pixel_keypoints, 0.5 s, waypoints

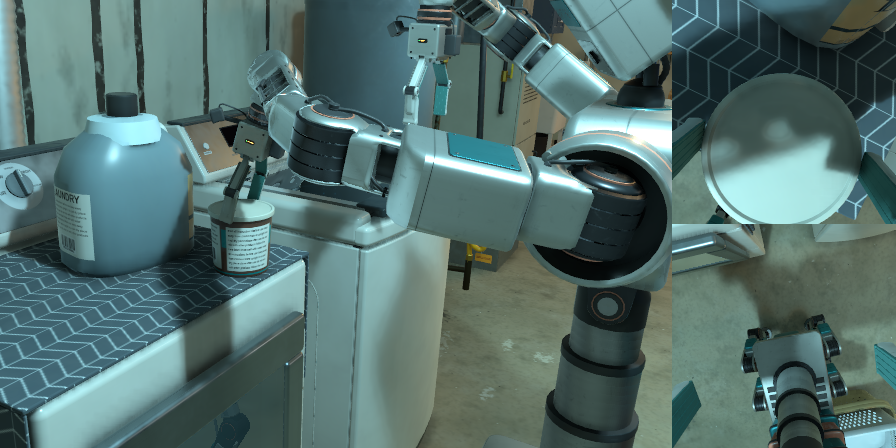R 174 -202 1285, -4 95 31, 48 -25 84, 144. L -185 -30 1288, -29 88 37, 25 -30 92, 130. Camera 509, 4 -95 -31

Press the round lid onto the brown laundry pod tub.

R593249500571352498603336502 L420367492420438497388472486
